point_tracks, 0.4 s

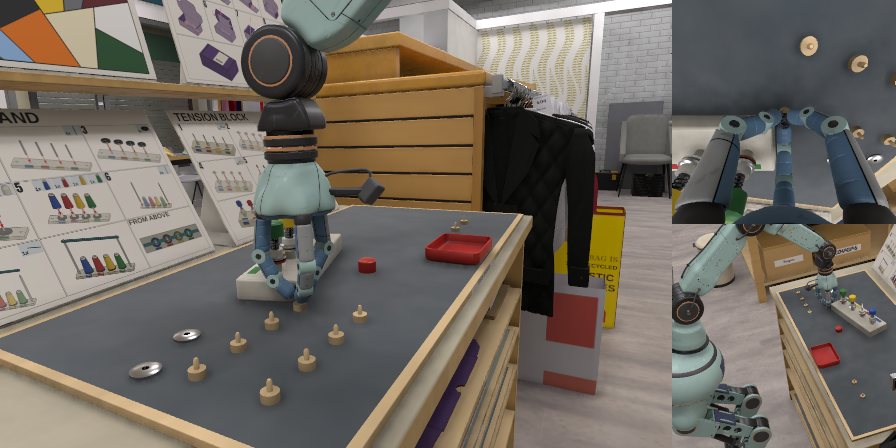R -44 75 536, 4 98 21, -67 18 -72, 9, tips 0 -12 146, 11 6 146, -11 6 146. Base. Camera 221, -4 -98 -21
0: (292.2, 186.0, 0.511)
1: (306.7, 283.1, 0.547)
2: (289.1, 289.8, 0.526)
3: (0.000, -0.012, 0.146)
4: (0.011, 0.006, 0.146)
5: (-0.011, 0.006, 0.146)
base: (0.000, 0.000, 0.000)

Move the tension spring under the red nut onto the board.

0: (292.3, 188.1, 0.512)
1: (308.9, 284.2, 0.549)
2: (286.7, 292.7, 0.524)
3: (0.000, -0.015, 0.146)
4: (0.015, 0.009, 0.146)
5: (-0.014, 0.009, 0.146)
